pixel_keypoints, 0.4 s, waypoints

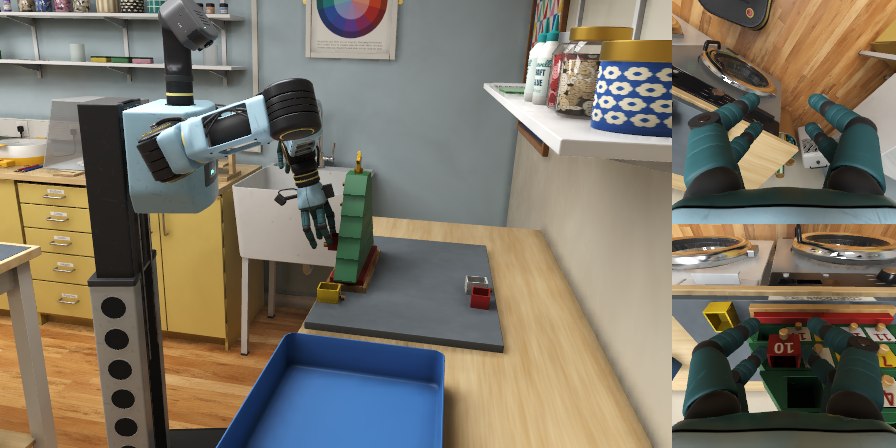R -30 31 1296, 26 94 23, 18 -29 94, 47, tips 18 -32 131, 19 32 131, -19 26 133, -19 -25 133. L -147 -183 1709, -3 95 30, -37 -29 88, 50, tips 19 33 131, 19 -33 131, -19 -33 131, -19 33 131. Base. Camera 1417, 2 -95 -30

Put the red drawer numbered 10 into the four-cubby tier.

R477446499487523500493511499t500500500i500501500m500486497r500513497 L454357500450410498456416503t500500500i500500500m500500500r500500500 B500500500
